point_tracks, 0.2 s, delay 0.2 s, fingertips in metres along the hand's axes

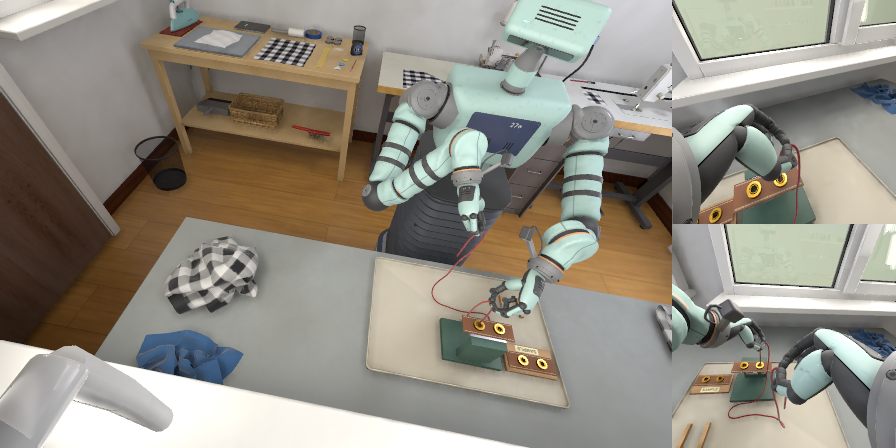R 330 21 687, 47 80 38, -56 60 -57, 0, tips 14 33 91, 16 44 92, 6 38 53. L 332 173 653, -70 40 60, 13 -75 65, 0, tips 15 -32 91, 16 -43 92, 5 -38 53. Base. Camera 1558, 9 -64 -76
0: (463.7, 187.7, 0.642)
1: (481.2, 229.4, 0.693)
2: (478.7, 234.8, 0.682)
3 thumb: (0.014, 0.033, 0.091)
4 index: (0.016, 0.044, 0.092)
5 middle: (0.006, 0.038, 0.053)
10: (550.8, 288.3, 0.581)
11: (487.5, 298.9, 0.659)
12: (489.3, 307.4, 0.646)
13 thumb: (0.015, -0.032, 0.091)
14 index: (0.016, -0.043, 0.092)
15 middle: (0.005, -0.038, 0.053)
base: (0.000, 0.000, 0.000)

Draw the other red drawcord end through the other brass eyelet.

0: (463.7, 187.7, 0.642)
1: (481.1, 229.4, 0.693)
2: (478.6, 234.8, 0.682)
3 thumb: (0.017, 0.043, 0.086)
4 index: (0.018, 0.035, 0.086)
5 middle: (0.006, 0.037, 0.053)
10: (540.7, 296.8, 0.606)
11: (480.9, 306.1, 0.685)
12: (482.5, 314.4, 0.672)
13 thumb: (0.016, -0.042, 0.085)
14 index: (0.018, -0.035, 0.086)
